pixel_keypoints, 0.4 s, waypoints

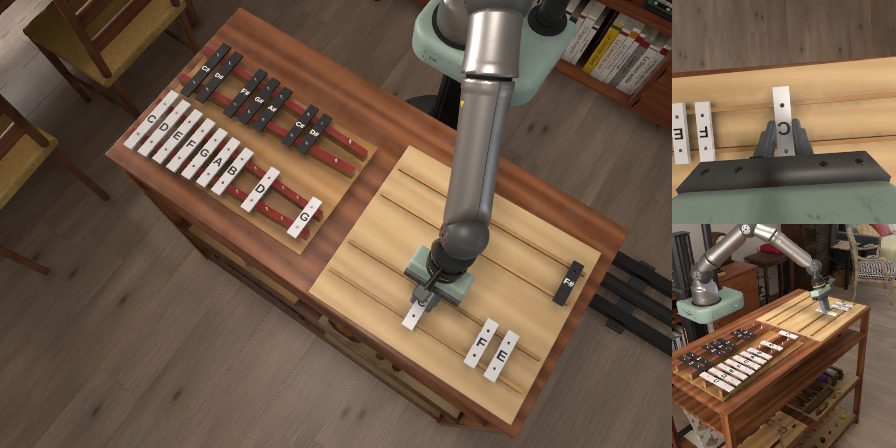R 168 148 1033, -17 58 79, -83 -52 21, 22. Base. Camera 1942, -2 -33 -94

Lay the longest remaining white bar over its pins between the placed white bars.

R573520477564581479549567478 B500500500
